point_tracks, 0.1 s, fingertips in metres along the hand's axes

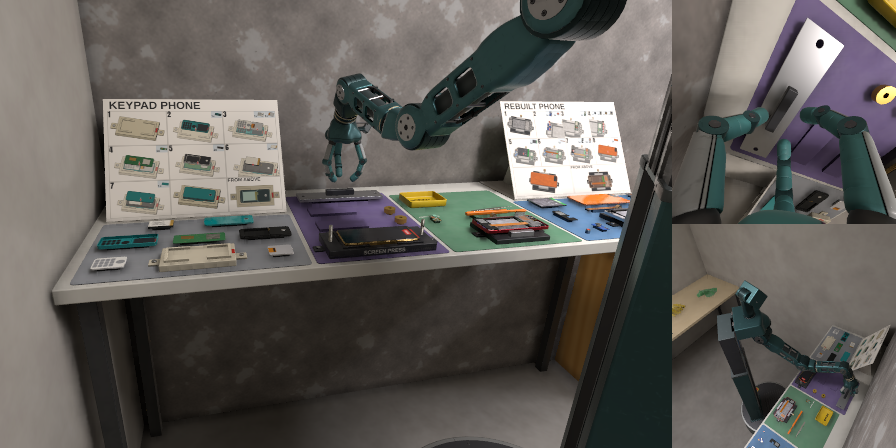R 16 -135 1238, -3 93 35, 24 35 -91, 44, tips 0 -30 153, 26 15 153, -26 15 153. Base. Camera 1198, 3 -93 -36
0: (342.5, 129.8, 1.195)
1: (338.1, 171.0, 1.266)
2: (343.9, 176.9, 1.209)
3 thumb: (0.000, -0.030, 0.153)
4 index: (0.026, 0.015, 0.153)
5 middle: (-0.026, 0.015, 0.153)
base: (0.000, 0.000, 0.000)

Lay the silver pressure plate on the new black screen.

0: (342.6, 129.9, 1.194)
1: (338.1, 171.0, 1.266)
2: (343.8, 177.0, 1.209)
4 index: (0.026, 0.015, 0.152)
